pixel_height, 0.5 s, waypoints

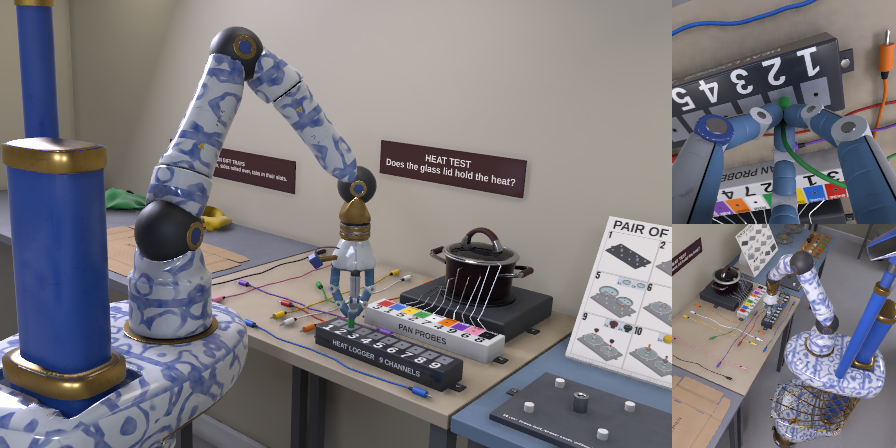R 51 513 1350, 1 100 0, -6 0 100, 3, tips 0 -10 147, 8 4 146, -8 5 146. Base. Camera 590, 1 24 97, 100 -4 0

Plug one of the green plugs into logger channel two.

R351307080500500500497t500500500i495501502m503496502 B500500500
